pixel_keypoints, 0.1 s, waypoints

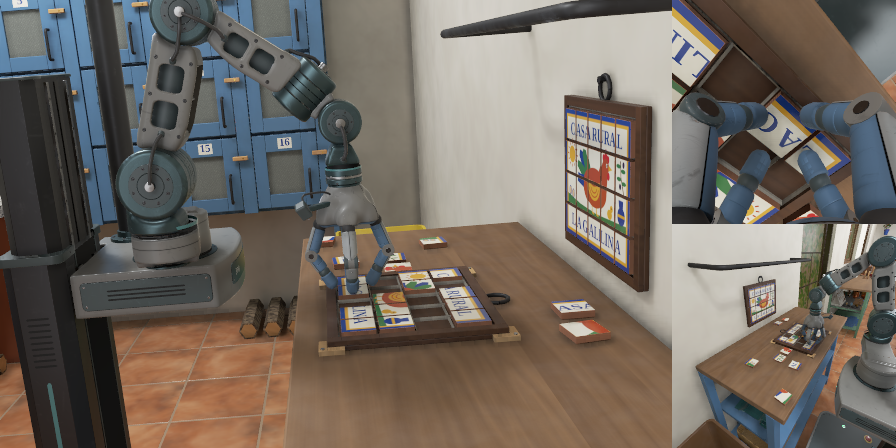R 26 89 1226, 8 97 22, -2 -22 98, 46, tips 0 -32 158, 32 0 157, 0 32 157, -32 0 158. Base. Camera 1224, -8 -97 -22

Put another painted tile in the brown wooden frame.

R507455537512563536512547537t500500500i500500500m500501500r499500500 B500500500
